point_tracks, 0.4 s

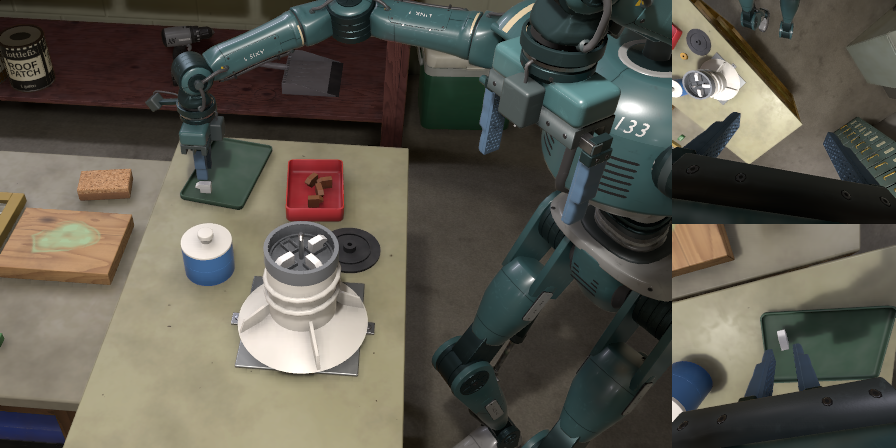R -253 -107 1484, -2 74 68, 8 -67 73, 25. L 187 -49 743, -2 73 68, 52 59 -62, 110. Base. Camera 1002, 1 -73 -68
0: (196.8, 115.0, 1.403)
1: (200.9, 174.3, 1.468)
2: (205.6, 159.9, 1.500)
10: (556.0, 63.7, 0.661)
11: (577.6, 212.0, 0.703)
12: (486.5, 137.1, 0.784)
base: (0.000, 0.000, 0.000)

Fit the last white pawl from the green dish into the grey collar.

0: (197.7, 130.3, 1.427)
1: (202.2, 188.0, 1.492)
2: (206.2, 173.4, 1.524)
10: (555.8, 63.8, 0.661)
11: (577.4, 212.1, 0.703)
12: (486.4, 137.2, 0.784)
